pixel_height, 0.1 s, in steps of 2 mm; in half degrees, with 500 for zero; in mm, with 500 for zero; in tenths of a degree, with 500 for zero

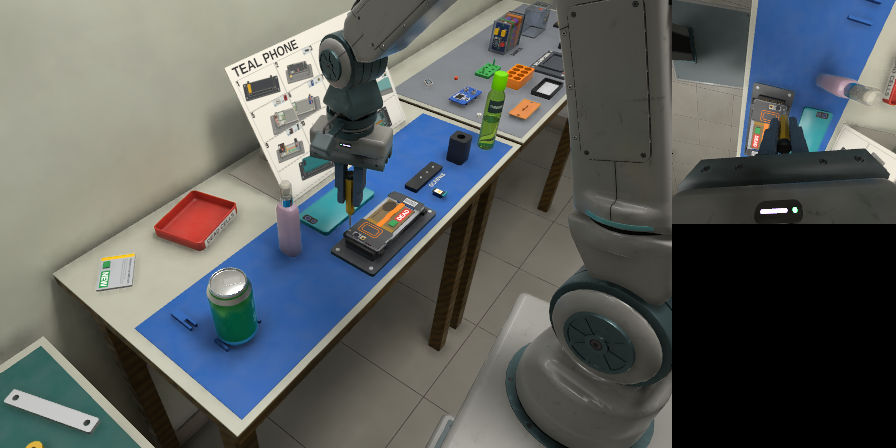R 22 507 634, 0 100 -1, -94 0 35, 14. Base. Camera 1359, 0 67 75, 100 0 0

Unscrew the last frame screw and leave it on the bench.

R349195426500500500486 B500500500
